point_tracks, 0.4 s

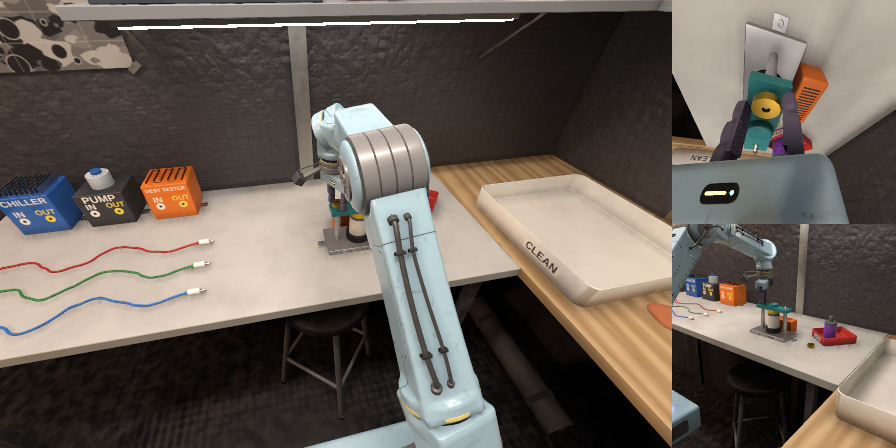R -8 -68 771, -1 77 64, -65 -49 58, 38. Base. Head -12 40. Camera 1426, 0 -77 -64
0: (332.1, 156.2, 0.694)
1: (339.2, 202.5, 0.754)
2: (325.2, 193.0, 0.787)
base: (0.000, 0.000, 0.000)
head: (-0.215, 0.692)

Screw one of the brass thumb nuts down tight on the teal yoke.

0: (329.7, 159.0, 0.682)
1: (340.8, 200.4, 0.760)
2: (318.8, 201.0, 0.757)
head: (-0.216, 0.692)
